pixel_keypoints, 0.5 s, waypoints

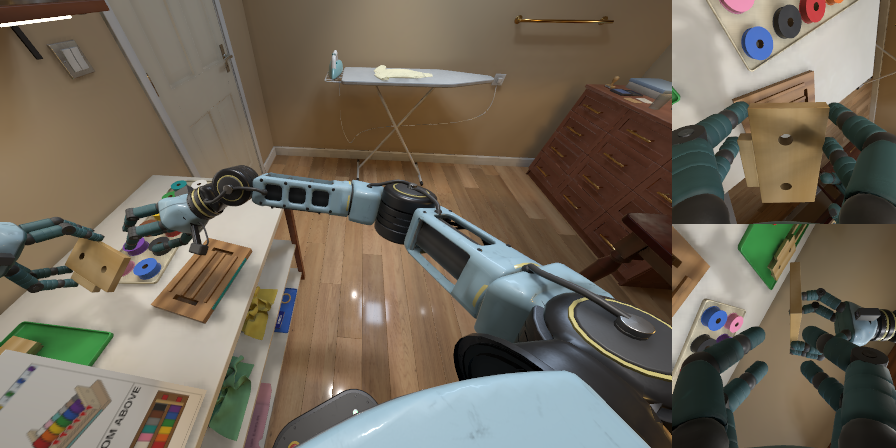R -374 26 439, -89 44 14, -25 -21 -94, 31, tips 19 -24 131, 19 24 131, -19 24 131, -19 -24 131. L -510 61 442, 25 22 94, 38 -92 11, 65, tips 18 44 132, 19 -37 132, -19 -50 132, -19 44 132. Base. Camera 1362, 0 -68 -74

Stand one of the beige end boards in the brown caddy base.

R324501518296543527261541518t500500500i500500500m500500500r500500500 L155531541264516524249562536t500486499i500515499m500529499r500477498
